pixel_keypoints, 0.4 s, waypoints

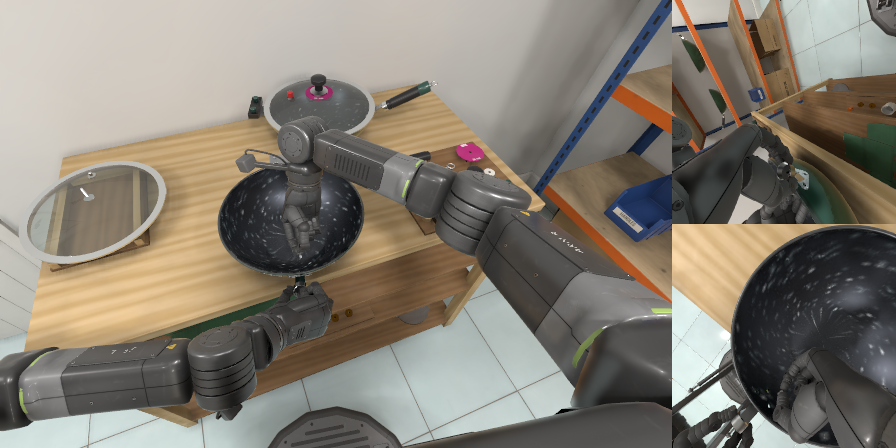R -67 62 645, 19 98 -5, -35 11 93, 0, tips 18 36 106, 20 54 108, 6 43 68, -10 42 61, -22 40 55. L -61 123 588, -14 -38 91, -95 -21 -23, 19, tips 15 -27 124, 23 -59 125, 8 -63 125, -10 -43 56, -22 -42 51. Base. Head -10 52. Camera 630, 0 -61 -79

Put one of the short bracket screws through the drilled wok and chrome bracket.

R452471509463559510461560510t499502500i500498499m500500500r500500500l500500500 L468673500458600503471603497t501478493i499505498m498516492r500500500l500500500 B500500500
